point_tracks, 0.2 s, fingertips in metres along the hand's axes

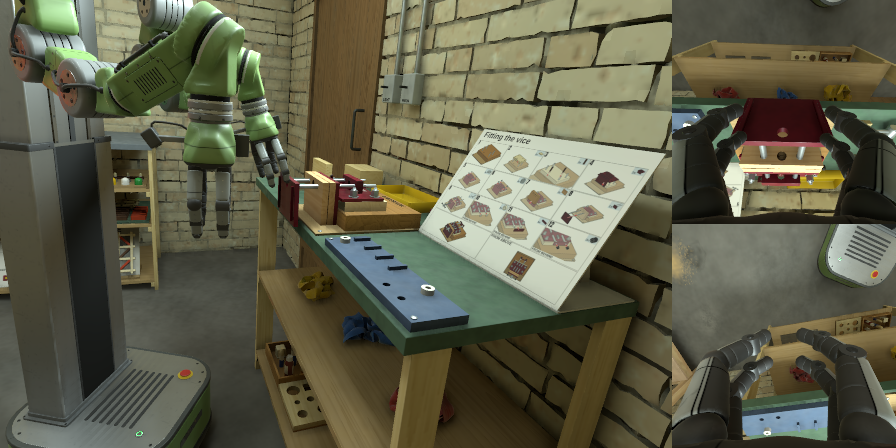R -187 -1 611, -9 95 30, -21 -31 93, 27, tips 18 -22 147, 18 22 147, -18 22 147, -18 -22 147. L -154 -121 998, 20 90 39, -36 -30 88, 91, tips 19 53 146, 18 -54 146, -18 -54 147, -18 53 146. Base. Camera 1153, 8 -95 -29
0: (209.8, 141.8, 0.575)
1: (209.1, 227.5, 0.589)
2: (211.3, 217.9, 0.633)
3 thumb: (0.018, -0.022, 0.147)
4 index: (0.018, 0.022, 0.147)
5 middle: (-0.018, 0.022, 0.147)
6 ring: (-0.018, -0.022, 0.147)
10: (258.9, 125.4, 0.951)
11: (267.5, 169.7, 1.047)
12: (277.7, 178.5, 0.949)
13 thumb: (0.019, 0.053, 0.146)
14 index: (0.018, -0.054, 0.146)
15 middle: (-0.018, -0.054, 0.147)
16 ring: (-0.018, 0.053, 0.146)
base: (0.000, 0.000, 0.000)

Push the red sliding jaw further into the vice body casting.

0: (210.6, 142.0, 0.576)
1: (209.8, 227.6, 0.589)
2: (212.0, 218.0, 0.633)
10: (254.9, 134.7, 0.954)
11: (265.4, 177.4, 1.051)
12: (275.3, 187.1, 0.953)
13 thumb: (0.019, 0.054, 0.147)
14 index: (0.018, -0.053, 0.146)
